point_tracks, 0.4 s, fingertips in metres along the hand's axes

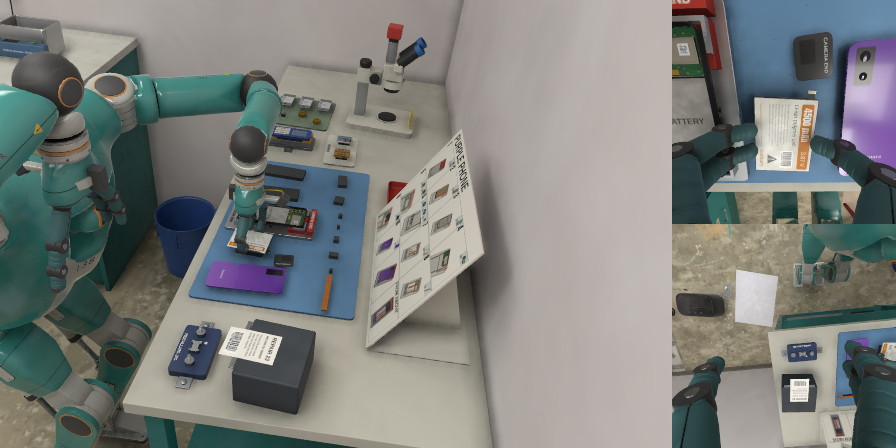R -345 29 750, -9 79 61, 15 -59 79, 126, tips 0 -75 146, 12 74 147, -12 74 147. L -186 32 1172, -9 79 61, -18 59 -78, 52, tips 0 35 134, 12 -34 134, -12 -34 134. Base. Camera 782, 9 -79 -60
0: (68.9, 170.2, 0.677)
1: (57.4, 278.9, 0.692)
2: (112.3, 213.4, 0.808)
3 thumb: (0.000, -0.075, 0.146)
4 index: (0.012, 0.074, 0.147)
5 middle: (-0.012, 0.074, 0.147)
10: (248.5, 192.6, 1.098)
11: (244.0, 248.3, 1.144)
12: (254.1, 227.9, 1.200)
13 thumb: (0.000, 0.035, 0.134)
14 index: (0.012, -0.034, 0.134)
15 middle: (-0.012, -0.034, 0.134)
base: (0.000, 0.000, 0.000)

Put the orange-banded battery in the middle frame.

10: (248.9, 188.8, 1.094)
11: (245.5, 242.6, 1.146)
12: (253.5, 226.6, 1.190)
13 thumb: (0.000, 0.027, 0.132)
14 index: (0.012, -0.028, 0.133)
15 middle: (-0.012, -0.027, 0.133)
